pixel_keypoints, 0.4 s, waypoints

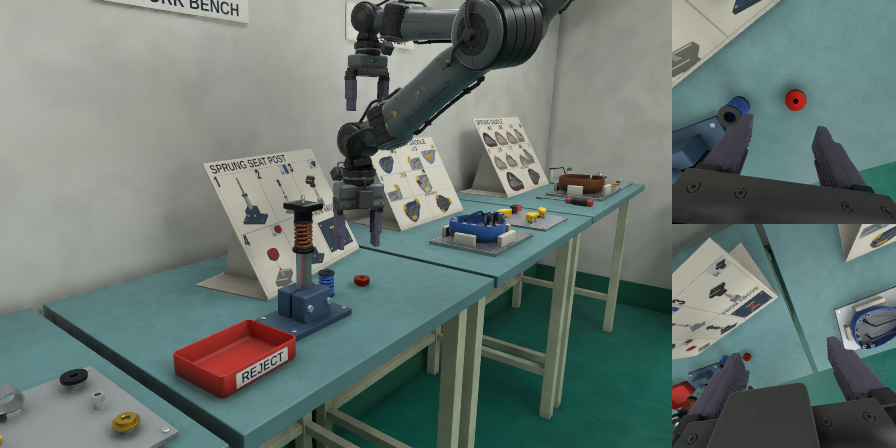R 79 -299 1258, 0 97 23, 79 -14 60, 94. L 45 36 1030, 0 97 24, 95 -7 31, 67. Base. Camera 376, 0 -97 -23

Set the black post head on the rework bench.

R531249500 L498359400523457380475455423
